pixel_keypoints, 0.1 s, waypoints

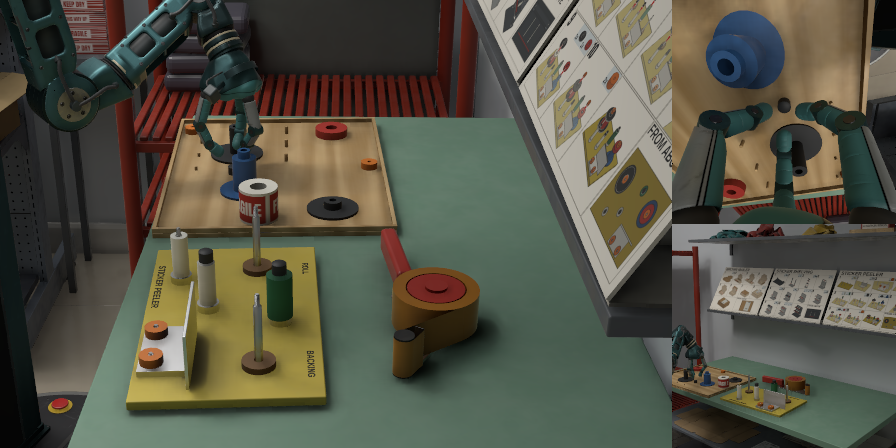R -168 -127 1687, -1 90 44, -73 -31 61, 30, tips 0 -23 152, 20 12 152, -20 11 152. Base. Camera 688, 1 -90 -44

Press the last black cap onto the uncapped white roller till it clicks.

R395278500406388501388377499t500501500i500500500m499500499 B500500501
